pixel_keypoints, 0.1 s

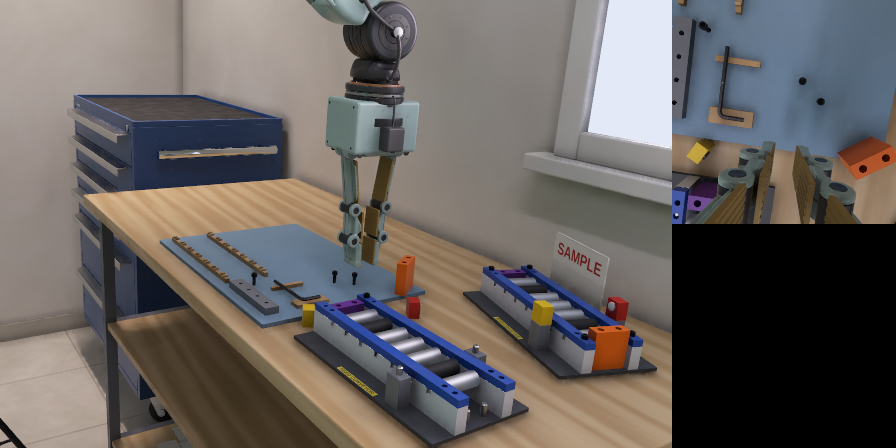R 42 41 1073, -7 96 27, 83 -10 55, 22. Base. Camera 429, 6 -96 -27

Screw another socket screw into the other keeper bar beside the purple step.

R529427521516538516530530525 B500500500
